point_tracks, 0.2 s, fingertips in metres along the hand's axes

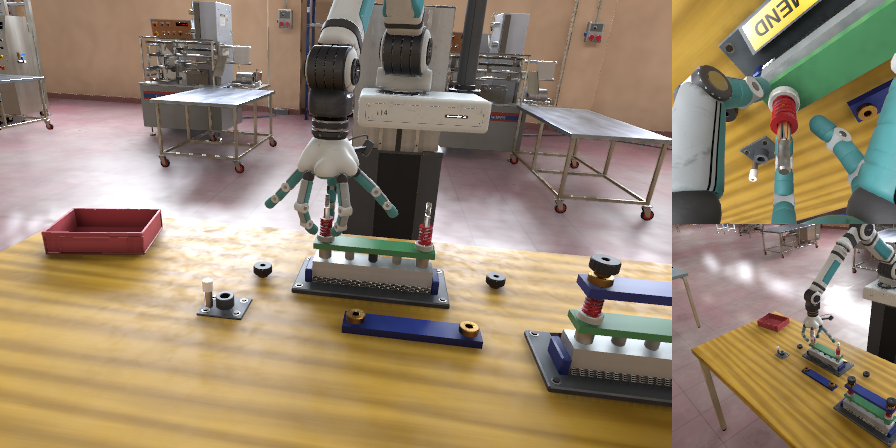R -16 -4 805, -4 93 37, -13 36 -92, 48, tips 0 -32 146, 113 -36 129, 19 26 146, -19 26 146, -111 -36 131. Camera 411, 4 -93 -37
0: (328.2, 152.9, 0.760)
1: (328.4, 214.0, 0.836)
2: (322.6, 227.9, 0.773)
3 thumb: (0.000, -0.032, 0.146)
4 index: (0.113, -0.036, 0.129)
5 middle: (0.019, 0.026, 0.146)
6 ring: (-0.019, 0.026, 0.146)
7 little: (-0.111, -0.036, 0.131)

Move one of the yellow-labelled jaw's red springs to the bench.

0: (328.2, 152.8, 0.761)
1: (328.1, 214.7, 0.832)
2: (323.0, 227.0, 0.777)
3 thumb: (0.000, -0.028, 0.146)
5 middle: (0.018, 0.024, 0.146)
6 ring: (-0.016, 0.022, 0.146)
7 little: (-0.113, -0.036, 0.129)
